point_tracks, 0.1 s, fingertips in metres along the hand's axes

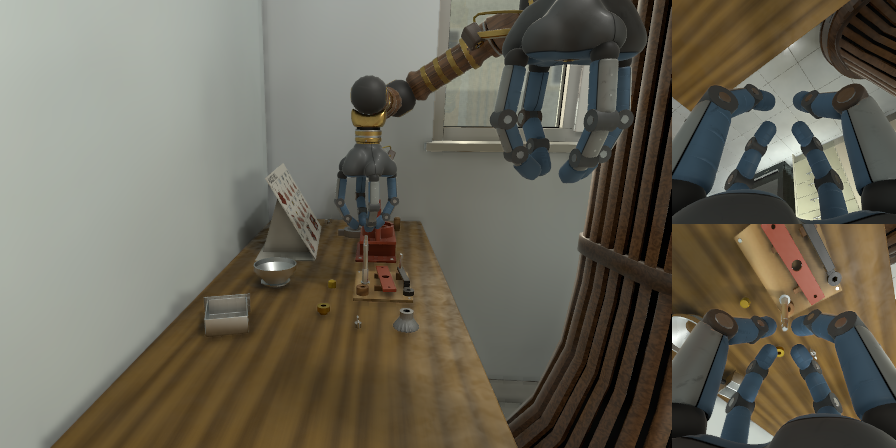R 70 -6 1028, -1 97 24, 18 24 -95, 31, tips 0 -26 179, 25 0 179, 0 25 179, -25 0 179. L 246 -68 497, 0 97 24, -9 -24 97, 36, tips 0 28 179, 27 0 179, 0 -27 179, -27 0 179. Base. Camera 420, 0 -97 -24
0: (366.4, 168.9, 0.999)
1: (362.5, 218.0, 1.053)
2: (367.8, 223.2, 1.003)
3 thumb: (0.000, -0.026, 0.179)
4 index: (0.025, 0.000, 0.179)
5 middle: (0.000, 0.025, 0.179)
6 ring: (-0.025, 0.000, 0.179)
10: (568.6, 48.3, 0.467)
11: (541.4, 159.8, 0.523)
12: (569.6, 165.4, 0.470)
13 thumb: (0.000, 0.028, 0.179)
14 index: (0.027, 0.000, 0.179)
15 middle: (0.000, -0.027, 0.179)
16 ring: (-0.027, 0.000, 0.179)
base: (0.000, 0.000, 0.000)

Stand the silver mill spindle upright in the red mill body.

0: (365.9, 174.5, 1.001)
1: (362.5, 223.3, 1.054)
2: (367.8, 228.7, 1.006)
4 index: (0.026, 0.000, 0.179)
5 middle: (0.000, 0.026, 0.179)
10: (568.7, 48.3, 0.467)
11: (541.5, 159.8, 0.523)
12: (569.6, 165.3, 0.470)
13 thumb: (0.000, 0.027, 0.179)
